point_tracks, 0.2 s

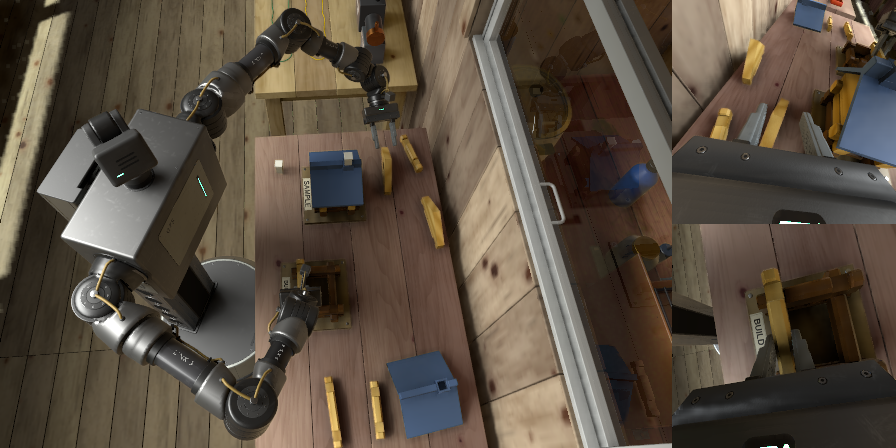R -100 191 1416, -4 -9 100, 100 -7 4, 22. L 161 -260 1576, 18 98 7, -98 19 -10, 47. Base. Camera 1428, 1 -44 -90
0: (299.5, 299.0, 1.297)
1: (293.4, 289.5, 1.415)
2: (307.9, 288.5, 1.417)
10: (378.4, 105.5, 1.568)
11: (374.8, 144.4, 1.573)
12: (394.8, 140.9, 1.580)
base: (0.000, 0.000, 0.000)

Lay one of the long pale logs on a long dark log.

0: (299.6, 299.3, 1.300)
1: (297.3, 289.5, 1.420)
2: (304.2, 289.1, 1.420)
10: (378.4, 105.5, 1.568)
11: (374.8, 144.3, 1.573)
12: (394.8, 140.9, 1.580)
